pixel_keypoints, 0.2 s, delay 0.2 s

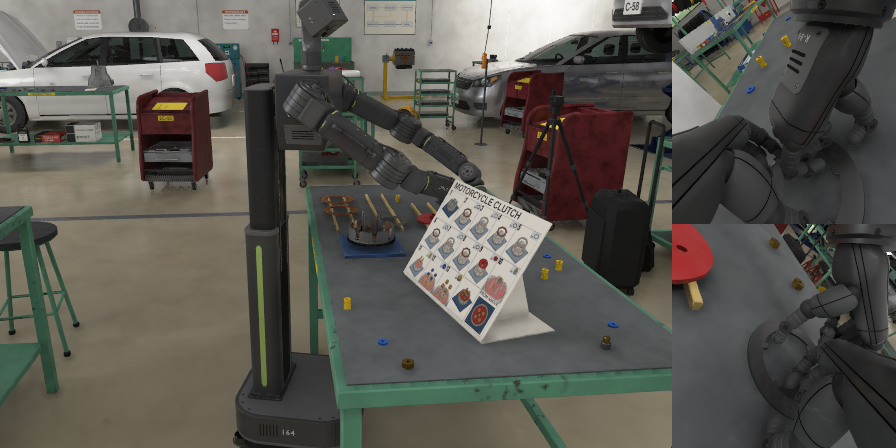R 447 50 1967, 0 95 31, 78 -19 59, 17, tips 14 19 90, 14 60 91, 5 37 63, -8 34 56, -18 33 50. L 486 21 1992, -12 97 21, -59 -24 77, 40, tips 13 -3 104, 13 -75 105, 5 -37 62, -8 -33 55, -18 -33 50. Base. Camera 1504, 0 -95 -31

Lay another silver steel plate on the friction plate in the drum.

R635471500628525499637520502t500500500i500500500m500500500l500500500 L649457501637507499648512503t500500500i500500500m500500500r500500500l500500499 B500500500
